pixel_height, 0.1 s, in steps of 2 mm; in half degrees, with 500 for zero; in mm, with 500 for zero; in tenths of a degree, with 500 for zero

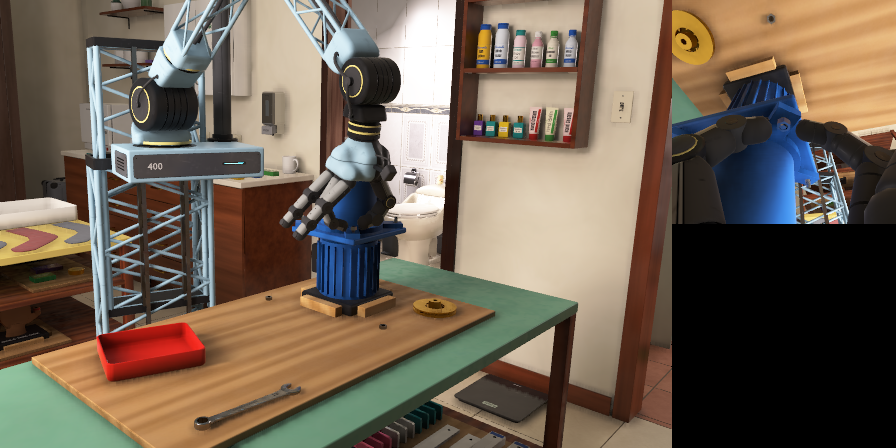R 37 248 1149, -8 98 16, -88 1 -47, 23, tips 0 -24 158, 30 125 157, 0 22 160, -30 124 157. Base. Camera 1240, 0 21 98, 100 -2 0

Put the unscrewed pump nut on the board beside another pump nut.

R352227496500500500489t500507500i500500501m500495500r500500500 B500500500
